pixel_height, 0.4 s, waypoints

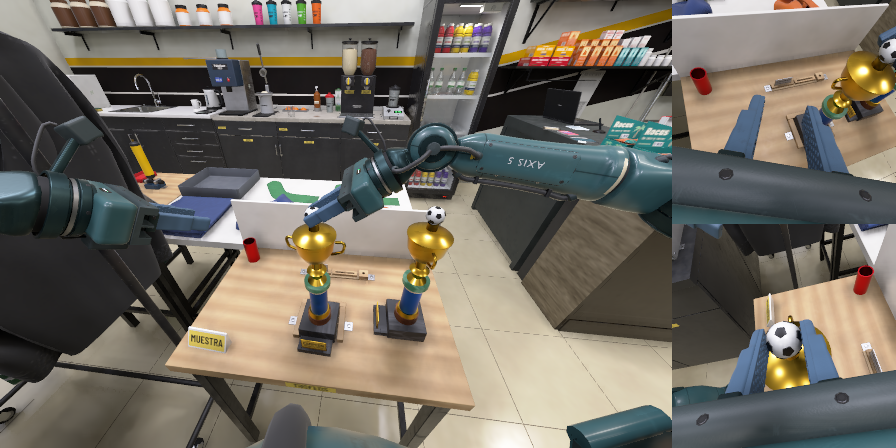R -38 213 335, -81 58 8, 11 1 99, 30. L -230 200 299, 46 57 68, 83 0 -56, 36. Base. Camera 560, 0 57 82, 100 0 0

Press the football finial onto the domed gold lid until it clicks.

R314212347501500500518 L192218360 B500500500
